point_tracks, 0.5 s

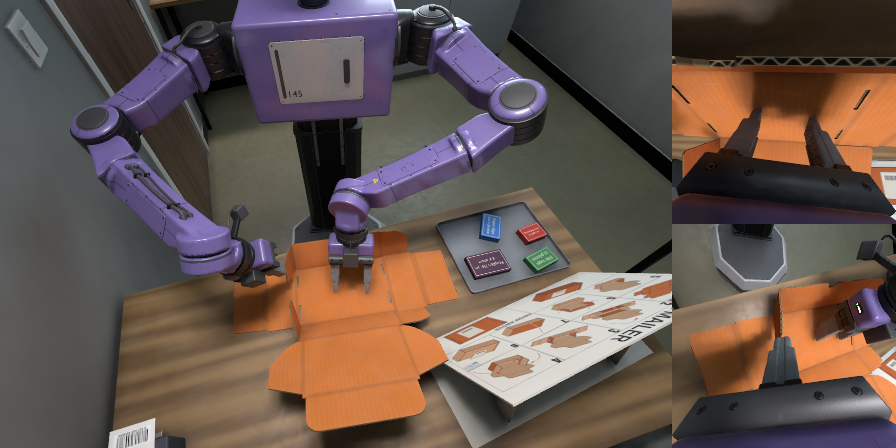R -121 94 721, 41 26 88, 88 -37 -30, 0. L 35 136 781, 2 87 50, 100 2 -8, 60. Base. Camera 1579, -5 -57 -82
0: (241.0, 258.0, 0.616)
1: (273.8, 269.3, 0.724)
2: (281.7, 266.2, 0.718)
10: (350.3, 238.2, 0.721)
11: (367.9, 283.2, 0.778)
12: (333.0, 282.1, 0.784)
base: (0.000, 0.000, 0.000)

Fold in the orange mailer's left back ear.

0: (257.3, 242.9, 0.620)
1: (270.3, 270.1, 0.727)
2: (297.2, 250.9, 0.727)
10: (356.3, 230.8, 0.697)
11: (372.9, 277.2, 0.757)
12: (336.9, 275.9, 0.761)
